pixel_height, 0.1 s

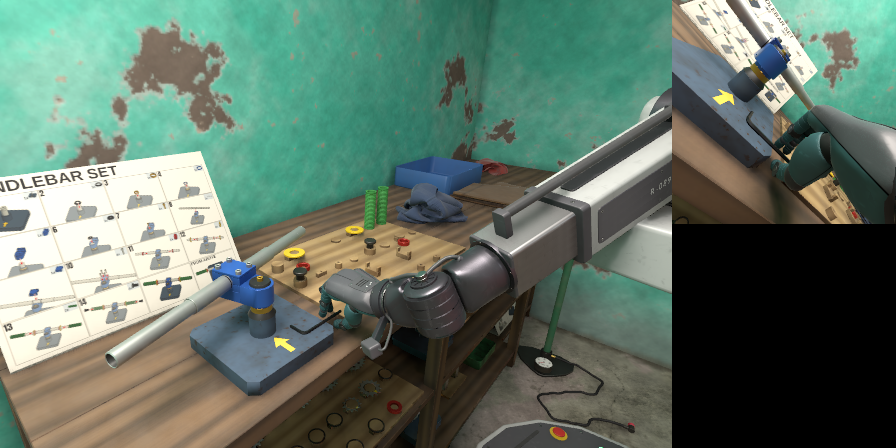R 1 403 597, -25 85 47, -67 -50 55, 16, tips 15 32 122, 23 63 123, 6 63 122, -8 31 78, -18 32 70. Base. Camera 433, 1 36 93, 100 -2 0

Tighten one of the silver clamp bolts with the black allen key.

R331313033500500500501t500500500i500500500m500500500r500499499l500500501
